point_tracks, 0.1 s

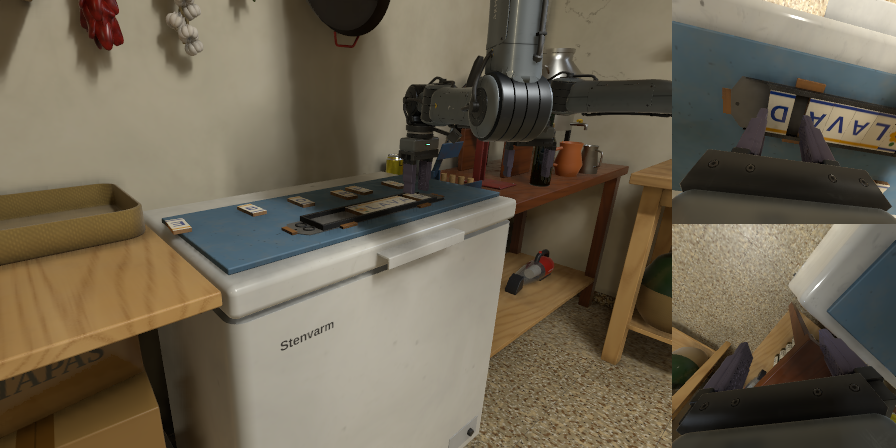R 527 -144 1093, 0 95 32, -100 -1 2, 94. L 202 -93 991, 0 95 31, -76 20 -61, 45. Base. Camera 271, 0 -95 -31
0: (532.2, 126.6, 1.055)
1: (546.1, 171.2, 1.092)
2: (504.6, 171.0, 1.094)
10: (418.7, 137.4, 0.954)
11: (406.9, 187.9, 0.971)
12: (423.5, 184.2, 1.011)
base: (0.000, 0.000, 0.000)

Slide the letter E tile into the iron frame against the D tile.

0: (532.3, 126.6, 1.054)
1: (546.2, 171.2, 1.091)
2: (504.6, 171.0, 1.093)
10: (406.5, 136.6, 0.940)
11: (396.8, 188.3, 0.953)
12: (409.9, 183.8, 1.002)
